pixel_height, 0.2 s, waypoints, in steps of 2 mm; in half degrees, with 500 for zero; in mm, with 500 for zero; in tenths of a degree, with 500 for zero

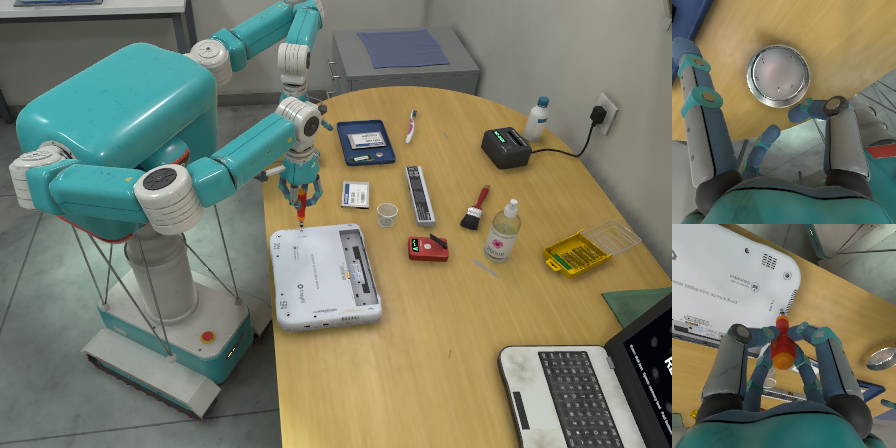R -55 796 898, 0 100 3, 26 -3 97, 17, tips 0 -15 121, 14 0 122, 0 15 122, -16 0 122. L -84 836 1212, 0 100 0, 16 0 -99, 17, tips 0 15 111, 93 0 111, 0 -15 112, -96 0 108. Base. Camera 1674, 2 69 72, 100 -3 0

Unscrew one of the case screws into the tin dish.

R299201437500439499485t500529478i461507464m505461464r539508466 L295132419500500500499i503500497m500500500r500500500 B500500500
